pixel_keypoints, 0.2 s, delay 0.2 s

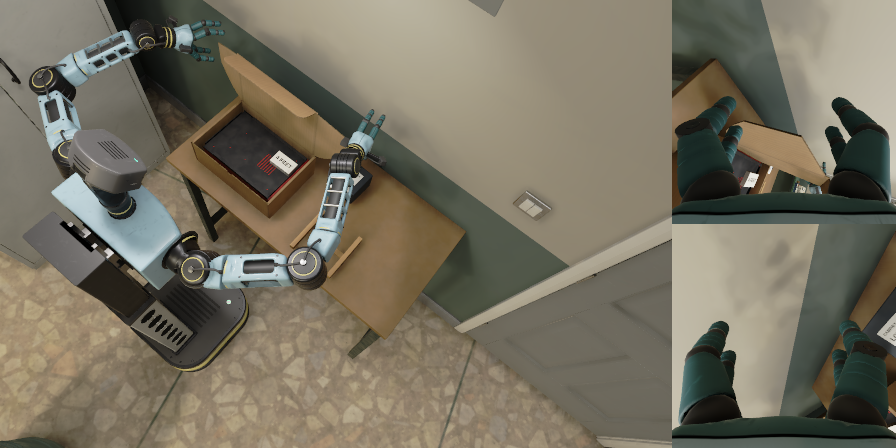R 102 -277 1412, 35 -54 77, -30 71 63, 112, tips 19 -66 131, 19 66 131, -19 66 131, -19 -66 131. L -401 -596 1500, 79 -15 60, 48 -46 -75, 99, tips 18 58 131, 19 -58 131, -19 -58 131, -19 58 131. Base. Camera 1486, 10 -38 -92

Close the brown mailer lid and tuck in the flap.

R520389501539337501525391501t500500500i500500500m500500500r500500500 L360206504395181516385229509t500499500i500500500m500500500r500500500 B500500500
